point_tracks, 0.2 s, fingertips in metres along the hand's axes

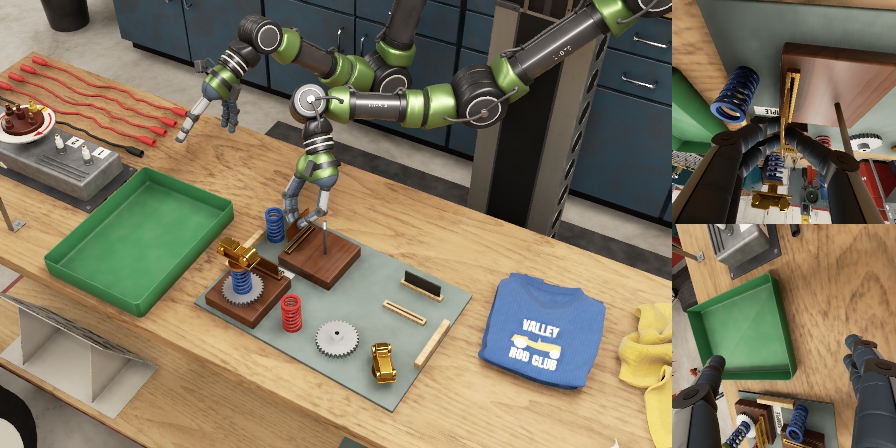R -279 -202 1695, -37 77 52, 56 -27 78, 126, tips 0 -75 146, 12 74 147, -12 74 147. L -76 -9 1610, -35 89 31, 81 45 -37, 0, tips 0 8 145, 12 -8 147, -12 -8 147. Base. Camera 1232, -1 -71 -71
0: (221.5, 80.7, 1.632)
1: (181.0, 134.9, 1.638)
2: (228.0, 123.2, 1.753)
3 thumb: (0.000, -0.075, 0.146)
4 index: (0.012, 0.074, 0.147)
5 middle: (-0.012, 0.074, 0.147)
10: (318.1, 165.2, 1.574)
11: (301.9, 220.8, 1.607)
12: (294.1, 216.4, 1.614)
13 thumb: (0.000, 0.008, 0.145)
14 index: (0.012, -0.008, 0.147)
15 middle: (-0.012, -0.008, 0.147)
base: (0.000, 0.000, 0.000)

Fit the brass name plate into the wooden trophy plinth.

0: (221.7, 80.7, 1.632)
1: (181.0, 134.9, 1.638)
2: (228.0, 123.1, 1.752)
10: (319.9, 167.7, 1.576)
11: (302.4, 222.6, 1.610)
12: (294.7, 218.0, 1.617)
13 thumb: (0.000, -0.001, 0.141)
14 index: (0.012, -0.001, 0.144)
15 middle: (-0.012, 0.000, 0.144)
